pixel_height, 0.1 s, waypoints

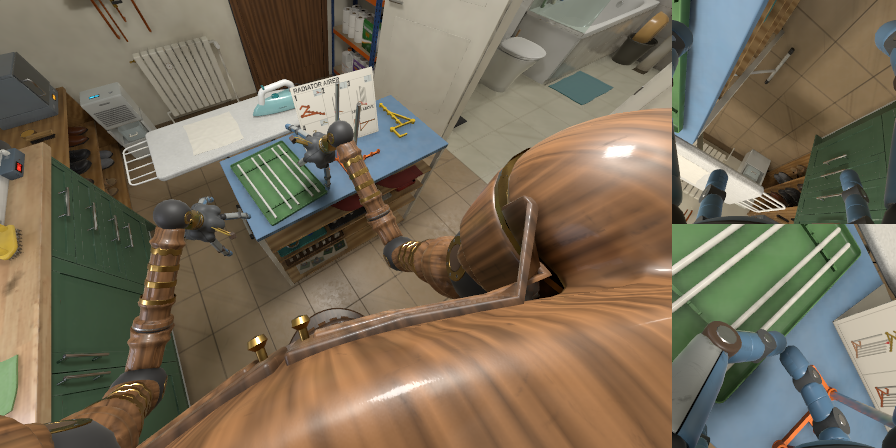R -119 698 685, -47 78 40, 70 5 71, 0, tips 0 -10 175, 144 0 159, 0 8 174, -143 0 159. L -442 754 398, -10 92 37, 36 38 -85, 195, tips 0 110 179, 110 0 179, 0 -110 179, -110 0 179. Base. Camera 854, 0 88 48, 100 0 0

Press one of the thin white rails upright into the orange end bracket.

R299158121482504482513t500494504i502500498m500509506r497500498 L218225099500500500500 B500500500
